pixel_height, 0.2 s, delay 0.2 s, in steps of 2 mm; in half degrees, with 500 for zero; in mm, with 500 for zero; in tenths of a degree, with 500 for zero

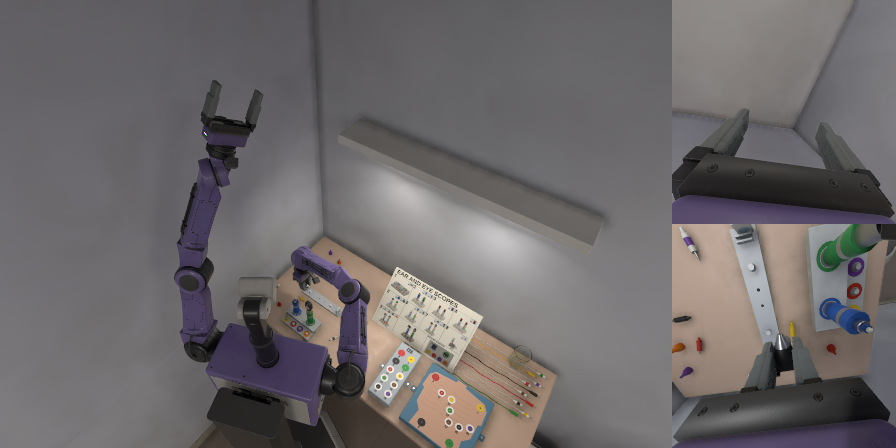R -150 1453 984, 0 100 1, -62 1 -79, 26. L -222 417 795, 40 -87 27, 70 48 52, 94. Base. Camera 1577, -1 73 68, 100 1 0

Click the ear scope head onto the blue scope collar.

R294290095499500500490 L236092580 B500500500
